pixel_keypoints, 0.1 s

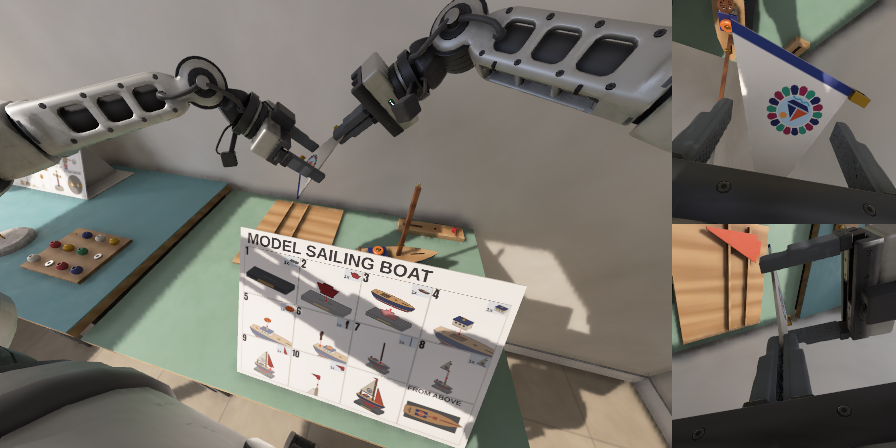R 11 -165 412, -70 32 64, -72 -34 -61, 2. L -43 -128 449, 72 35 60, -16 -76 63, 89. Base. Head 19 44. Camera 1345, 0 -72 -69

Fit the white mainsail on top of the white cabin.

R562296500508369496501361504 L418344487472378490478426488 E499500
